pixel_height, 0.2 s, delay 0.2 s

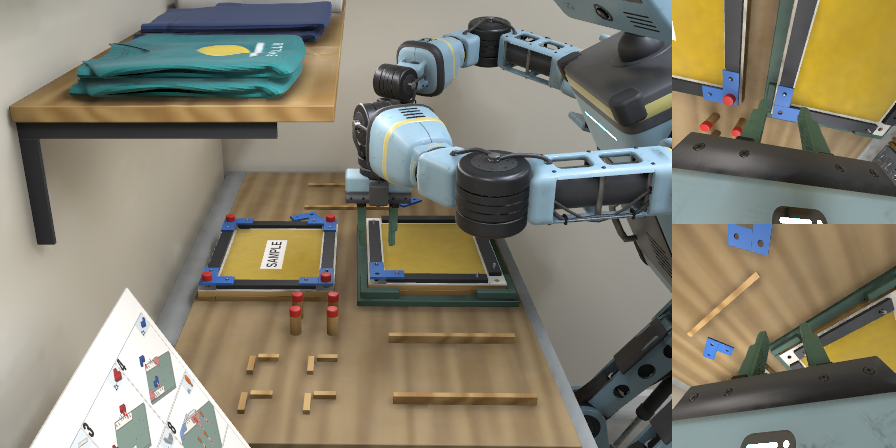R 118 541 1530, -1 100 0, 91 1 -41, 42. L 68 539 1214, 0 100 1, 100 0 -2, 40. Base. Camera 655, 0 39 92, 100 1 0

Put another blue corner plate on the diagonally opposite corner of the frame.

R410166105500547500500 L376235118 B500500500
